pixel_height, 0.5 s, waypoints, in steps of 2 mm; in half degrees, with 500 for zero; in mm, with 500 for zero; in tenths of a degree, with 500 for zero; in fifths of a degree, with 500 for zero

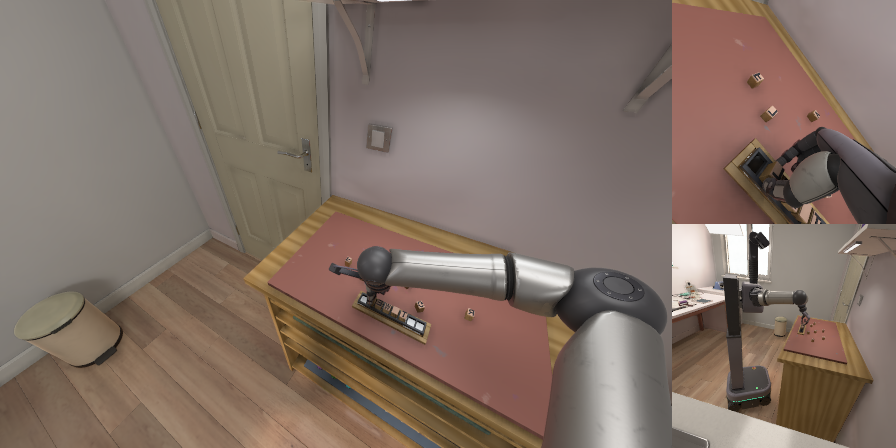R 94 532 341, -10 98 -18, 50 20 84, 9, tips 12 23 104, 13 54 105, 5 36 60, -9 34 53. Base. Head 0 40. Camera 1442, 0 64 76, 100 0 0

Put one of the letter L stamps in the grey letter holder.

R371297453504500497491t501507499i501493499m500500496r500500497 E500500
